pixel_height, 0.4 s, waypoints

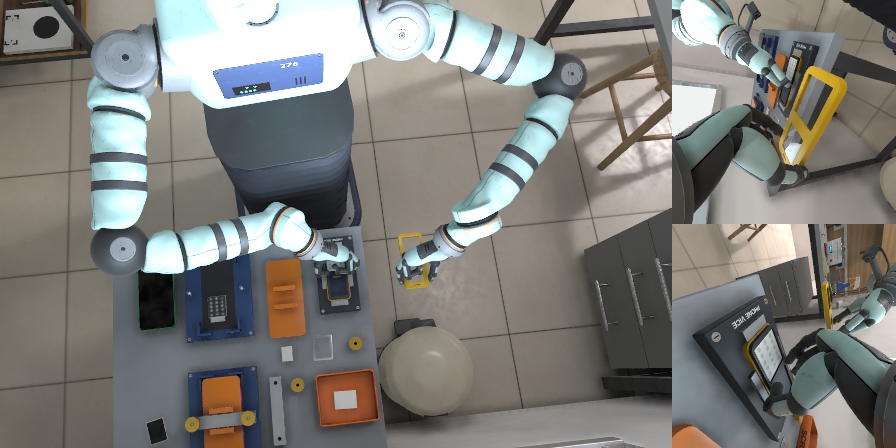R 6 1157 198, 5 87 -49, 100 0 9, 17, tips 13 18 89, 14 60 90, 5 37 62. L 167 1105 182, 5 87 -49, 99 0 11, 28, tips 13 -12 104, 13 -68 105, 5 -38 52. Camera 1179, 0 97 26, 100 0 0

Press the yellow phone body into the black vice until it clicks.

R336275014500500501506t502497502i499506504m500500500 L416278074500500500486t501478495i502522496m500500499
